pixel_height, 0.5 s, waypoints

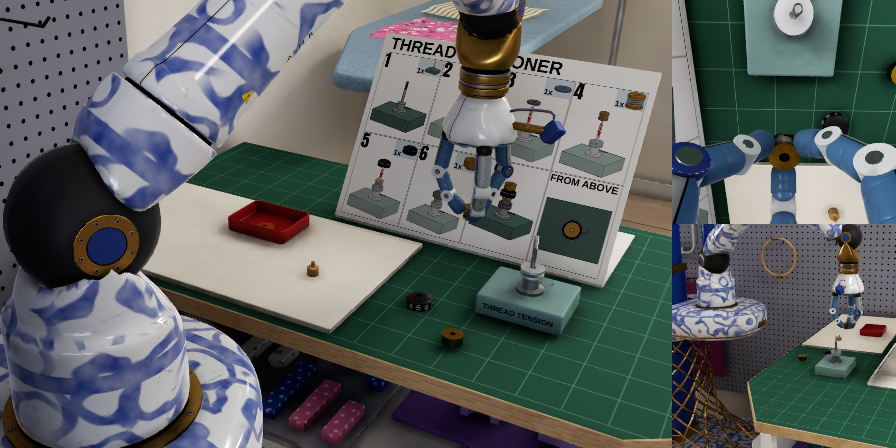R 183 428 981, 0 100 0, -85 0 -53, 16, tips 0 -16 146, 14 8 147, -14 8 146. Base. Camera 551, 1 42 91, 100 -2 0

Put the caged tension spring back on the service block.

R527213132500501500485t500504499i494496497m505497498 B500500500
